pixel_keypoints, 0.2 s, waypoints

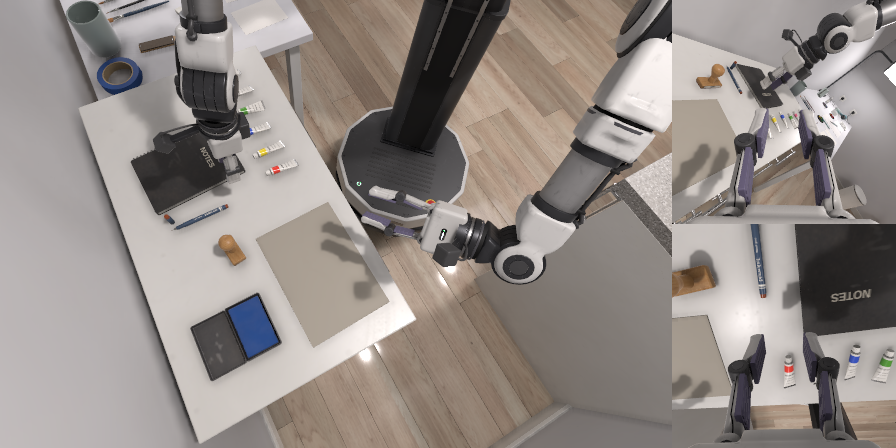R -212 -114 726, -14 39 91, -45 -84 29, 40. L 63 -28 581, -92 -33 22, 24 -90 -36, 32. Camera 753, 5 -35 -94

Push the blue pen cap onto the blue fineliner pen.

R348383480366456482355418482 L618510476545453494536501474
